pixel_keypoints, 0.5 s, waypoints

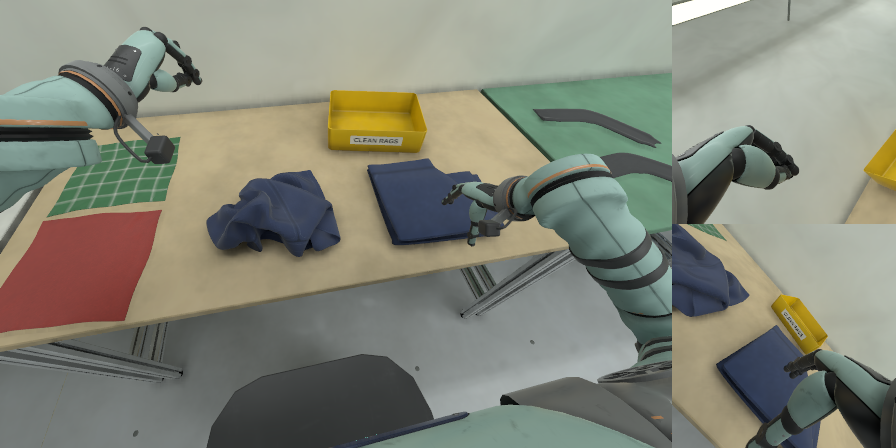R 239 -8 496, -2 58 81, -20 -80 57, 81, tips 13 -10 103, 18 89 104, 3 90 105. L -207 -209 367, 16 -23 96, -17 95 26, 0, tips 10 -43 102, 19 -38 103, 2 -47 107. Base. Head -12 49. Camera 533, 2 -58 -81

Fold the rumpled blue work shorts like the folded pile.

L301305592363390573378331575t501532502i501470502m501478499 B500500500
